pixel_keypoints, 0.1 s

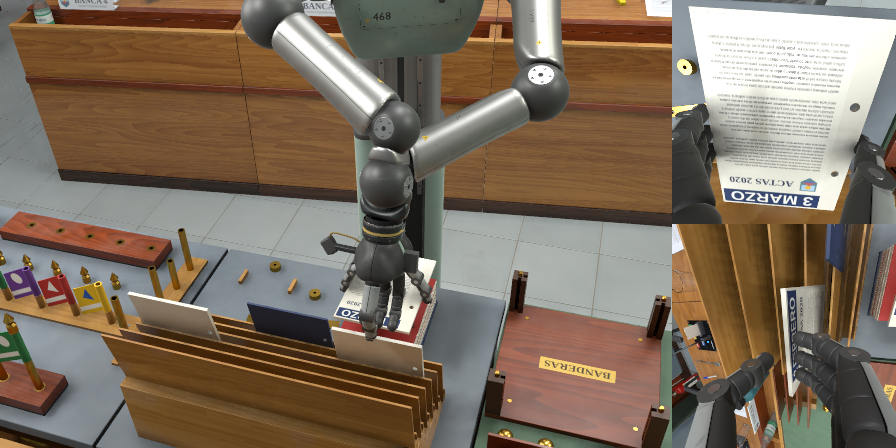R 61 155 1189, -5 93 37, 33 -33 88, 21, tips 0 -20 145, 23 19 147, 0 19 146, -23 19 147. L 100 127 1507, 2 77 64, 94 21 -28, 126, tips 0 82 141, 23 -81 142, 0 -81 142, -23 -81 142. Base. Camera 1165, -6 -78 -62

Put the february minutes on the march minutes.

R544551511534665508542646511t500500500i500500500m500500500r500500500 L551529499586608501516585501t500486506i500510504m500510504r500510504 B500500500
